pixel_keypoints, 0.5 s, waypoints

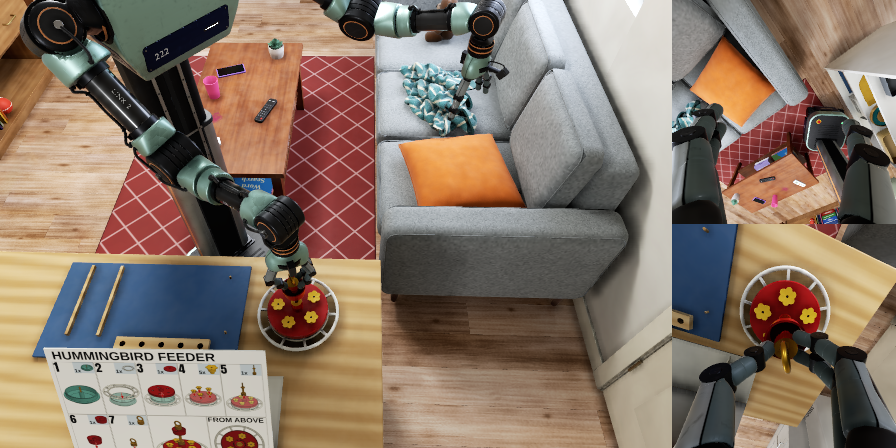R -99 131 1072, 2 59 81, 94 -29 19, 18, tips 0 -18 145, 12 17 146, -12 17 146. L 351 -329 1272, 3 59 80, -67 61 -42, 126, tips 0 75 145, 12 -74 147, -12 -74 147. Base. Camera 1111, -3 -60 -80

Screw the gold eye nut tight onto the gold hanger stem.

R450540502452579509459588494t500516493i500488495m500489496 L639257500614336500644295500 B500500500
